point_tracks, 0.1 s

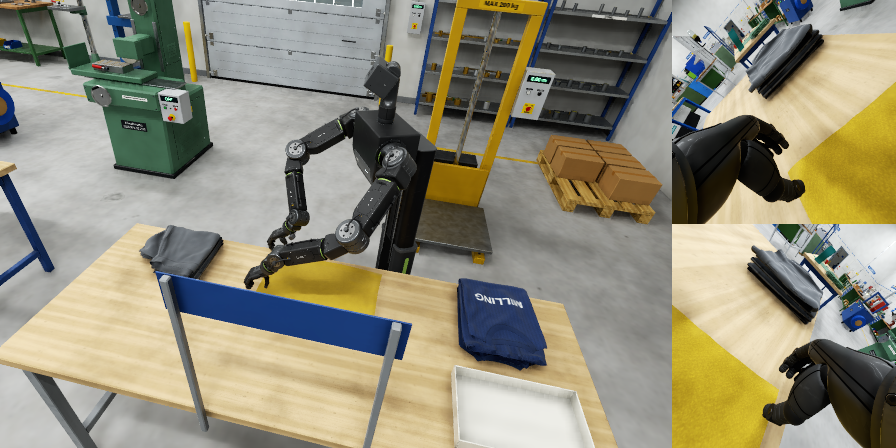R -256 110 1683, -3 81 58, -98 -14 15, 44, tips 13 11 104, 18 68 105, 4 68 105, -10 68 103, -24 70 91. L -305 240 1498, -3 81 58, 98 15 -15, 44, tips 13 -11 104, 17 -68 105, 4 -68 105, -10 -68 102, -23 -70 92. Base. Camera 1155, 7 -81 -58
0: (275.6, 225.9, 1.614)
1: (284.2, 248.9, 1.678)
2: (270.4, 246.7, 1.688)
3: (0.013, 0.011, 0.104)
4: (0.018, 0.068, 0.105)
5: (0.004, 0.068, 0.105)
6: (-0.010, 0.068, 0.103)
7: (-0.024, 0.070, 0.091)
10: (255.2, 260.8, 1.428)
11: (265.6, 285.1, 1.493)
12: (250.3, 282.3, 1.503)
13: (0.013, -0.011, 0.104)
14: (0.017, -0.068, 0.105)
15: (0.004, -0.068, 0.105)
16: (-0.010, -0.068, 0.102)
17: (-0.023, -0.070, 0.092)
base: (0.000, 0.000, 0.000)

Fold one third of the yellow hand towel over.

0: (275.0, 231.6, 1.628)
1: (283.3, 254.2, 1.693)
2: (269.7, 251.9, 1.703)
10: (254.2, 266.7, 1.442)
11: (264.4, 290.6, 1.507)
12: (249.3, 287.8, 1.517)
